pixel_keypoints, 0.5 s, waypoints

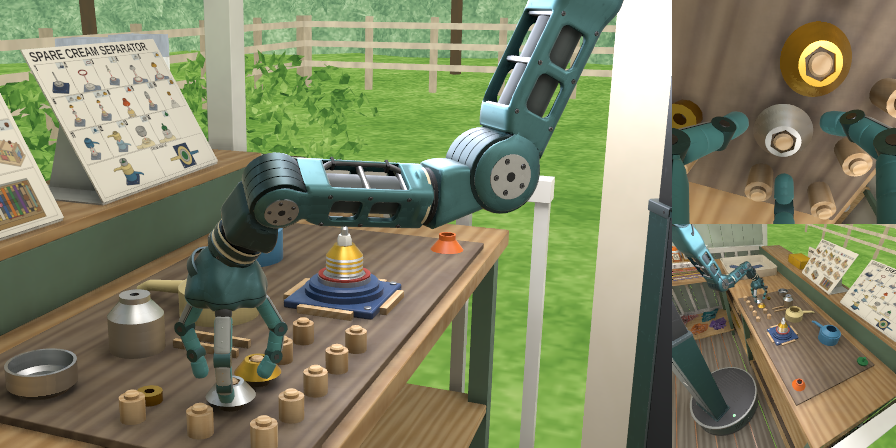R -126 179 1029, 1 97 25, 87 12 -48, 70, tips 0 -43 152, 38 22 153, -37 21 152. Base. Camera 491, 0 -97 -26

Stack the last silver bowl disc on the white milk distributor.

R391605505363734506427760505t500500500i500500500m499500500
